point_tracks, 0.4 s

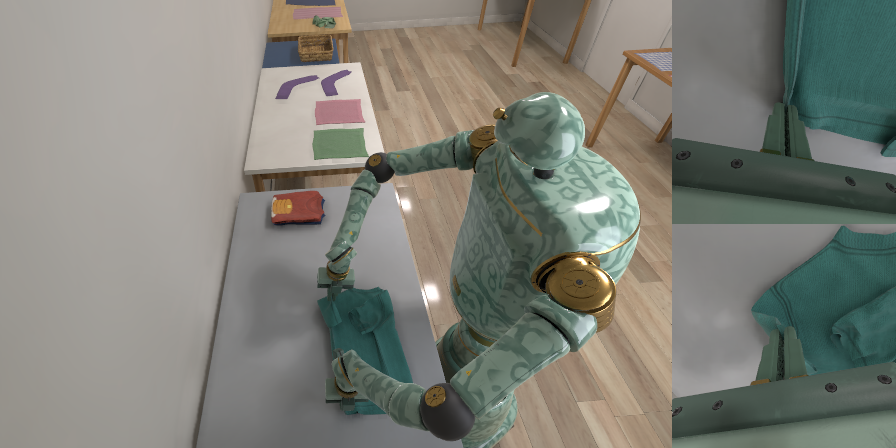R -14 236 1276, -14 72 68, 99 6 14, 4. L 24 495 1074, -5 72 70, 100 -1 7, 2. Base. Camera 1135, -4 -71 -70
0: (335.8, 272.3, 1.194)
1: (327.1, 295.6, 1.274)
2: (334.3, 295.8, 1.277)
10: (346.7, 385.0, 0.991)
11: (347.8, 403.7, 1.075)
12: (339.7, 404.0, 1.073)
base: (0.000, 0.000, 0.000)

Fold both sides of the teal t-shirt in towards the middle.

0: (337.3, 264.0, 1.162)
1: (333.8, 288.6, 1.245)
2: (340.6, 288.3, 1.246)
10: (356.4, 382.1, 0.979)
11: (354.6, 401.4, 1.063)
12: (347.2, 401.6, 1.061)
